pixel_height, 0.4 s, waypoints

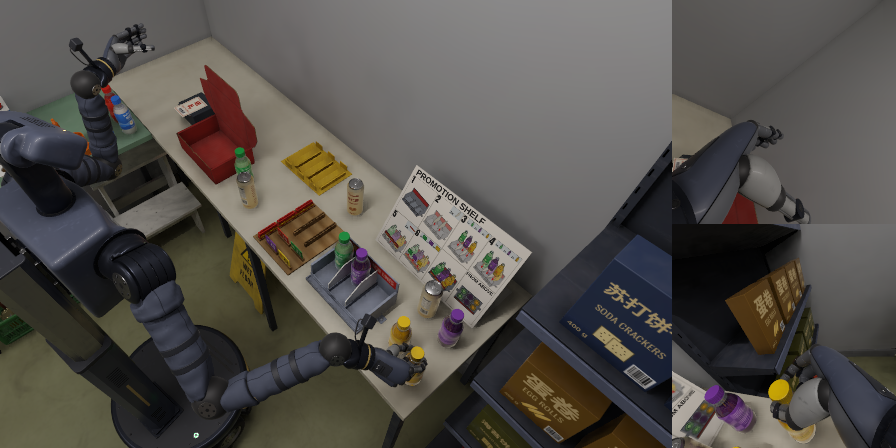R 188 1090 425, 63 57 52, 64 0 -77, 15, tips 14 26 124, 15 68 125, 6 45 63, -10 42 56, -22 41 51. L -554 729 1227, 88 -5 47, 47 1 -88, 96, tips 15 12 123, 21 -106 124, 4 -106 125, -13 -107 122, -28 -104 102. Base. Camera 1272, -1 80 60, 100 1 0

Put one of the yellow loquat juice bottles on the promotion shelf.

R394335241500510500485t504516495i502485496m500500500r500501499l500501499 L144037543500500500500 B500500500
